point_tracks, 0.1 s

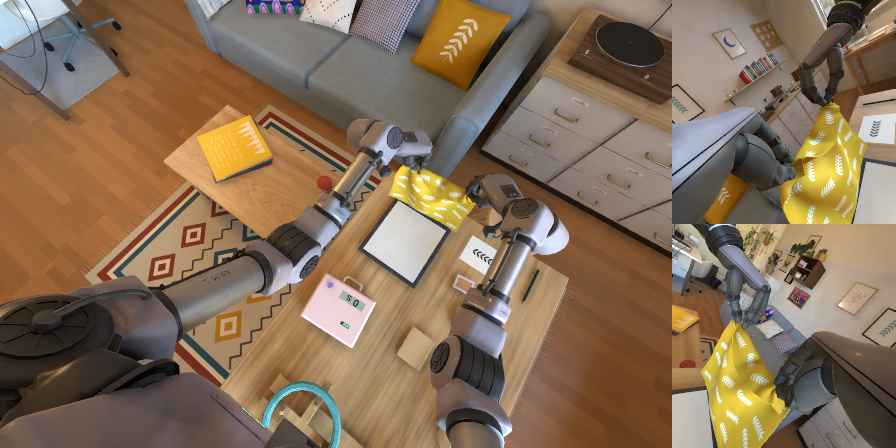R 367 -80 749, -10 3 99, -13 -99 1, 0, tips 15 45 121, 21 54 124, 5 56 125, -11 51 122, -29 52 110. L 236 -165 779, 34 31 89, -91 34 24, 0, tips 14 -36 125, 21 -50 125, 5 -48 126, -11 -47 122, -28 -48 109. Base. Camera 1699, 0 -36 -93
0: (501.2, 186.7, 0.630)
1: (470.8, 197.2, 0.749)
2: (469.8, 189.9, 0.749)
3: (0.015, 0.045, 0.121)
4: (0.021, 0.054, 0.124)
5: (0.005, 0.056, 0.125)
6: (-0.011, 0.051, 0.122)
7: (-0.029, 0.052, 0.110)
10: (415.0, 140.2, 0.673)
11: (415.1, 165.9, 0.782)
12: (422.1, 163.1, 0.777)
13: (0.014, -0.036, 0.125)
14: (0.021, -0.050, 0.125)
15: (0.005, -0.048, 0.126)
16: (-0.011, -0.047, 0.122)
17: (-0.028, -0.048, 0.109)
base: (0.000, 0.000, 0.000)

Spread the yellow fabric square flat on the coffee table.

0: (514.4, 170.6, 0.610)
1: (481.5, 182.1, 0.730)
2: (481.0, 174.4, 0.729)
3: (0.016, 0.053, 0.118)
4: (0.021, 0.049, 0.122)
5: (0.005, 0.053, 0.123)
6: (-0.011, 0.052, 0.122)
10: (422.9, 123.9, 0.656)
11: (423.7, 151.4, 0.765)
12: (430.8, 148.1, 0.760)
13: (0.017, -0.056, 0.118)
14: (0.020, -0.038, 0.120)
15: (0.005, -0.041, 0.123)
16: (-0.010, -0.048, 0.122)
